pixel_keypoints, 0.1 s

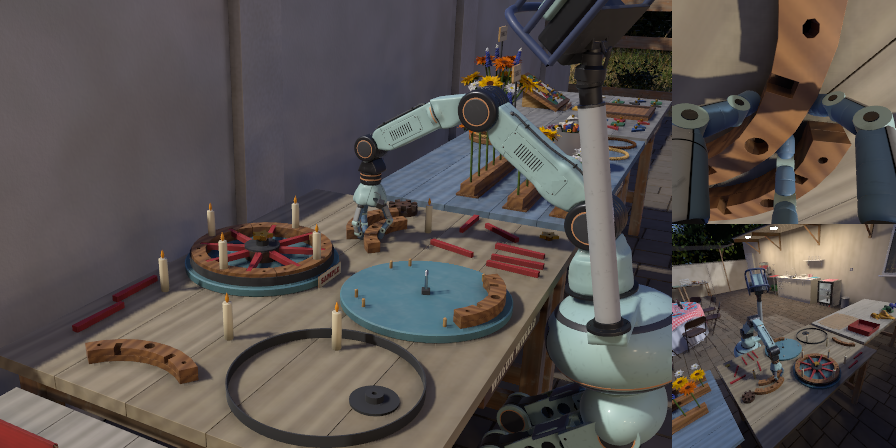R 95 26 2078, -1 94 33, -97 -10 24, 41, tips 0 -31 147, 23 15 146, -23 15 146. Base. Camera 753, 1 -94 -34

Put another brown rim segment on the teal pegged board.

R533452500538512501526510499t500516493i485488492m515488492 B500500500
